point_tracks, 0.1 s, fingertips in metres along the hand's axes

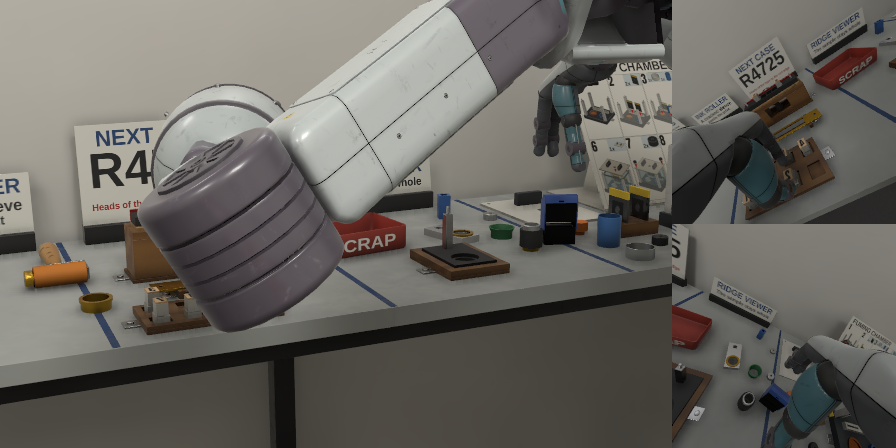R 354 -112 1589, 1 97 24, -16 -23 96, 119, tips 21 -14 152, 30 130 154, 6 130 155. L -142 70 1319, 0 96 27, 43 25 -87, 13, tips 21 -35 153, 23 -81 155, 9 -55 93. Base. Camera 1240, -1 -97 -24
0: (562.6, 75.5, 1.560)
1: (576.8, 159.7, 1.523)
2: (543.7, 144.9, 1.656)
3 thumb: (0.021, -0.014, 0.152)
4 index: (0.030, 0.130, 0.154)
5 middle: (0.006, 0.130, 0.155)
10: (224.1, 187.4, 1.286)
11: (231.3, 280.0, 1.305)
12: (222.7, 272.7, 1.333)
13 thumb: (0.021, -0.035, 0.153)
14 index: (0.023, -0.081, 0.155)
15 middle: (0.009, -0.055, 0.093)
base: (0.000, 0.000, 0.000)

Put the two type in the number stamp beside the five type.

0: (562.7, 75.4, 1.560)
1: (576.9, 159.6, 1.522)
2: (543.8, 144.8, 1.656)
10: (223.9, 195.7, 1.289)
11: (230.7, 287.7, 1.309)
12: (223.0, 281.0, 1.335)
13 thumb: (0.021, -0.038, 0.153)
14 index: (0.023, -0.076, 0.155)
